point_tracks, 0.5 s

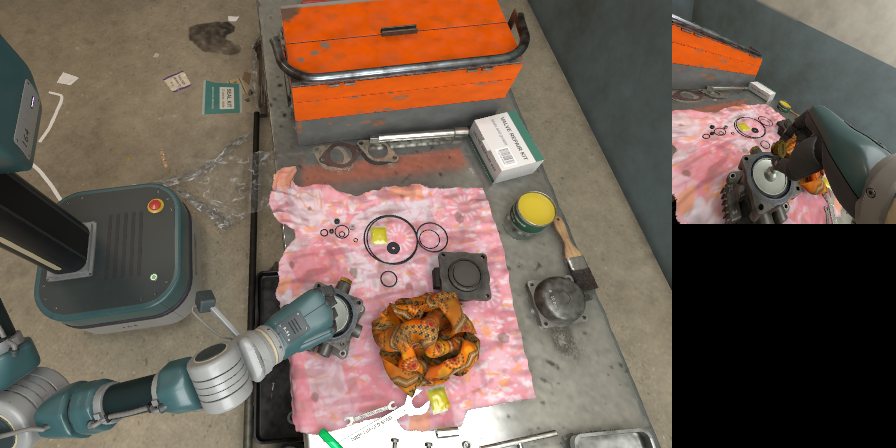R -26 132 715, 27 0 96, 80 -56 -23, 12, tips 16 27 124, 15 64 125, 7 45 63, -10 43 56, -22 42 51. Camera 862, 2 -41 -91
0: (294.8, 313.6, 0.600)
1: (312.8, 303.8, 0.719)
2: (327.4, 294.1, 0.712)
3: (0.016, 0.027, 0.124)
4: (0.015, 0.064, 0.125)
5: (0.007, 0.045, 0.063)
6: (-0.010, 0.043, 0.056)
7: (-0.022, 0.042, 0.051)

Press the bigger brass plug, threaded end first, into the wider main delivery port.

0: (270.2, 383.1, 0.584)
1: (296.3, 342.6, 0.699)
2: (306.7, 340.7, 0.692)
3: (0.017, 0.041, 0.120)
4: (0.017, 0.051, 0.121)
6: (-0.011, 0.042, 0.056)
